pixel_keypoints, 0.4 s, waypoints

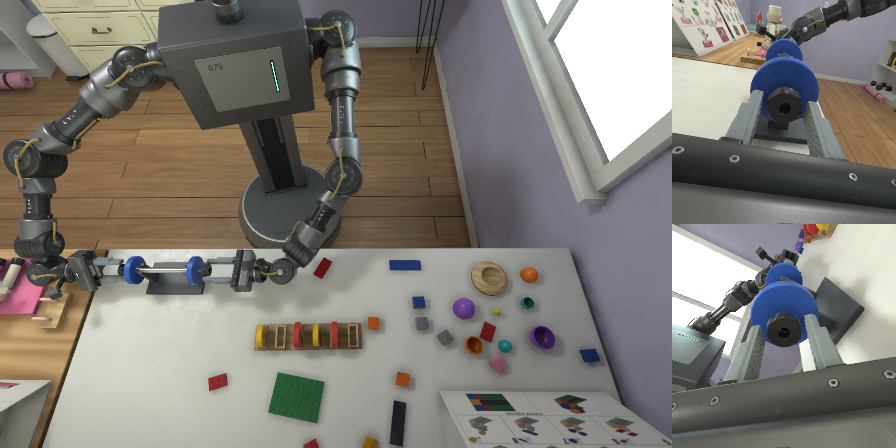R -612 131 919, 100 -1 -2, 1 90 43, 44. L -356 132 913, -100 0 3, 1 -86 51, 44. Base. Camera 1692, -2 -45 -90

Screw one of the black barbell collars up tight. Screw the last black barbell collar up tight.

R244566500289552532282583468 L416568500372553468376582533 B500500500
